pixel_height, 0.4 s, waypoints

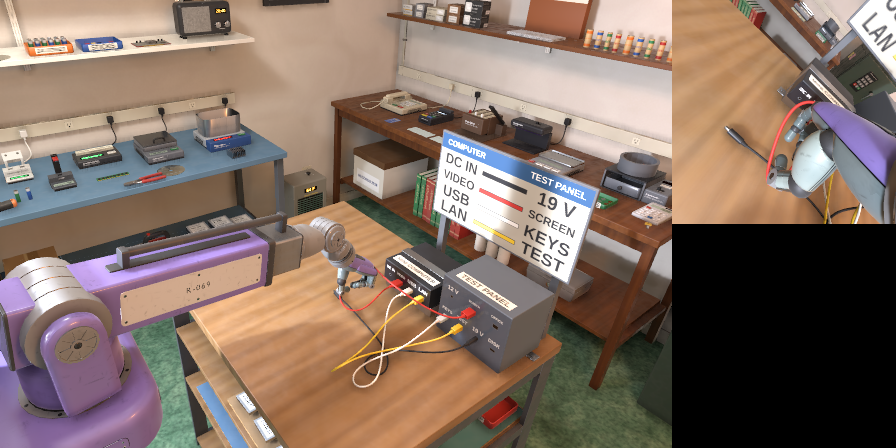R 60 767 978, -5 100 -5, 80 7 59, 8, tips 17 28 104, 18 66 105, 7 36 87, -8 31 78, -18 32 70. Base. Camera 825, 1 50 86, 100 -2 0

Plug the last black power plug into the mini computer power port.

R343293031516514501501t500500499i500501500m500500500r500500500l500500501 B500500500
